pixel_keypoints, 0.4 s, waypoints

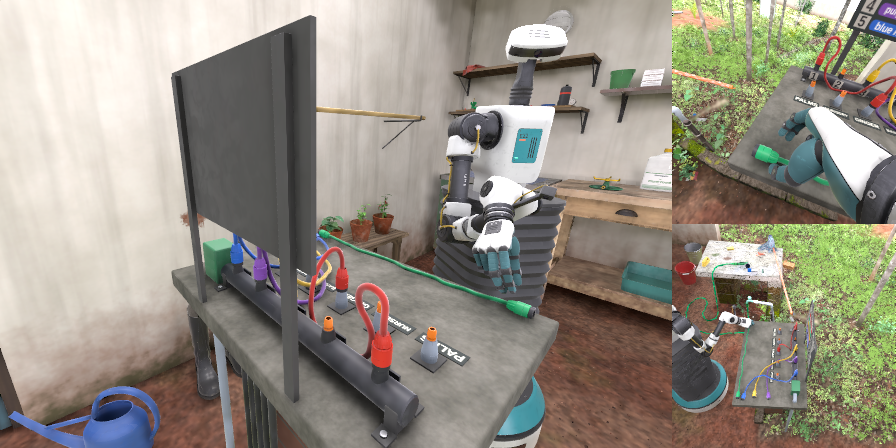R 372 125 640, 22 97 -7, -73 12 -67, 46, tips 15 16 124, 23 78 125, 7 77 125, -10 40 66, -21 39 59. Base. Camera 358, 2 -96 -29

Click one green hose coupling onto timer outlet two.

R656525510680602492671611506t501512498i500494499m499493499r500501499l500500499 B500500500
